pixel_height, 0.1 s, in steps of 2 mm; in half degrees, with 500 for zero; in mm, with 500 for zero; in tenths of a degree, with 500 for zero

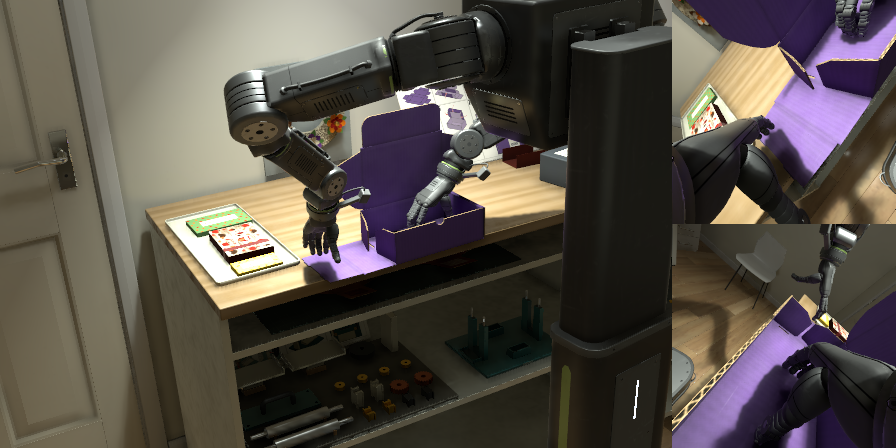R 173 735 1635, 2 100 -3, -91 0 -41, 76, tips 13 -5 105, 18 83 105, 3 84 106, -10 83 102, -23 82 89. L -57 719 1472, 6 96 -29, 23 -30 -93, 81, tips 12 32 89, 18 -110 89, 4 -110 91, -10 -111 88, -26 -105 70. Base. Camera 1597, -3 40 92, 100 7 0

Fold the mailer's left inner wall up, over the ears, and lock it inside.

R432232425503500502501t500500500i499501500m500500500r500499500l500501499 L345281433529500506500t500500500i500500500m500500500r500500500l500500499 B500500500
